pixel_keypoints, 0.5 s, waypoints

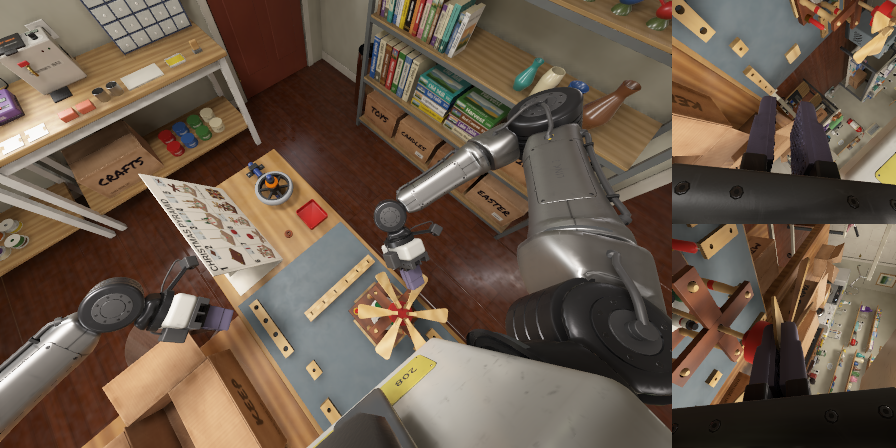R 189 139 540, 37 92 9, 38 -6 -92, 1. L -235 197 462, 69 41 60, 72 -32 -61, 16. Base. Head -35 68. Camera 834, 0 -38 -93

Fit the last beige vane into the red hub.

R559517522574584511578585524 L318625499 B500500500
